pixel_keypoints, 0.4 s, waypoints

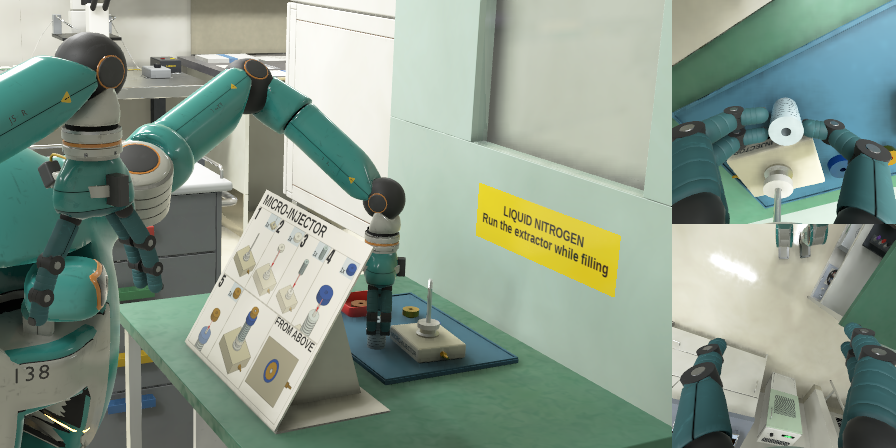R -251 72 1131, -3 97 26, 60 -19 78, 126, tips 0 -75 146, 12 74 147, -12 74 147. L 72 184 1869, -4 96 27, 3 -27 96, 32, tips 0 25 129, 12 -23 130, -12 -23 130. Base. Camera 696, 3 -97 -26

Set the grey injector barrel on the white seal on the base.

L543558500540651497540663503t500498500i500508500m500508500 B500500500
